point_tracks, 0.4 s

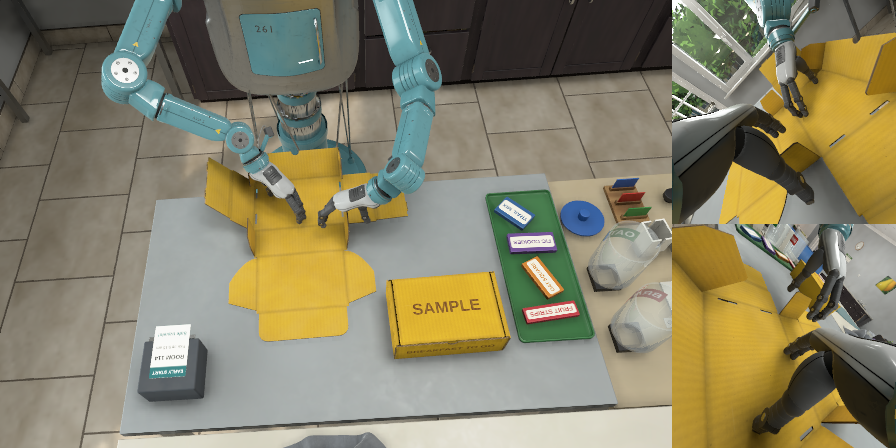R -129 -49 1407, 7 55 83, 72 55 -43, 96, tips 14 -12 122, 21 104 124, 4 106 125. L 23 -10 1317, -9 55 83, 99 -2 12, 91, tips 15 7 124, 21 -98 126, 4 -101 126. Base. Camera 1950, -5 -53 -84
0: (277.8, 174.9, 1.308)
1: (270.1, 192.2, 1.432)
2: (300.6, 216.0, 1.383)
3: (0.014, -0.012, 0.122)
4: (0.021, 0.104, 0.124)
5: (0.004, 0.106, 0.125)
10: (350.1, 189.0, 1.218)
11: (367.1, 218.3, 1.324)
12: (321.8, 219.1, 1.311)
13: (0.015, 0.007, 0.124)
14: (0.021, -0.098, 0.126)
15: (0.004, -0.101, 0.126)
base: (0.000, 0.000, 0.000)

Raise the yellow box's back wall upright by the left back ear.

0: (278.3, 178.4, 1.320)
1: (271.5, 195.5, 1.443)
2: (299.6, 217.7, 1.399)
3: (0.016, -0.005, 0.124)
4: (0.021, 0.105, 0.125)
5: (0.005, 0.105, 0.127)
10: (349.7, 191.6, 1.222)
11: (364.9, 220.8, 1.327)
12: (323.4, 221.5, 1.315)
13: (0.015, 0.005, 0.125)
14: (0.021, -0.093, 0.126)
15: (0.004, -0.093, 0.125)
